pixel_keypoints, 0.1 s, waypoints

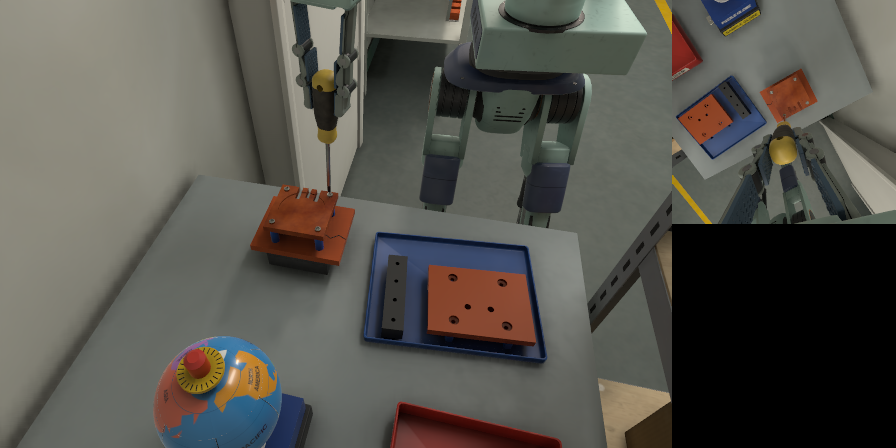R -12 -166 564, 2 67 75, -89 -33 32, 31. Base. Camera 589, -3 -66 -75

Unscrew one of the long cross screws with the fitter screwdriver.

R486159499495318490484294507 B500500500
